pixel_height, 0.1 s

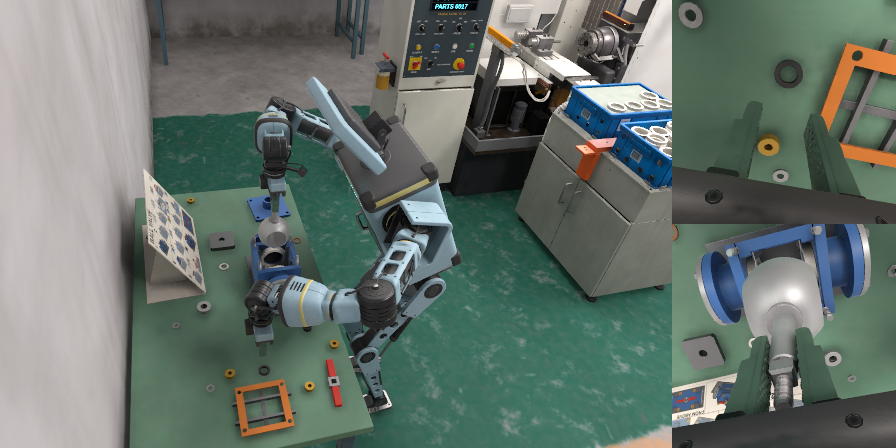R -116 1008 1316, 0 100 0, 27 0 -96, 20. L -120 1241 950, -1 100 1, 27 1 -96, 34. Base. Camera 1357, 5 63 78, 100 -8 0

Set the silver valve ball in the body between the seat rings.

R274208334500500500480 L258362095499500500500
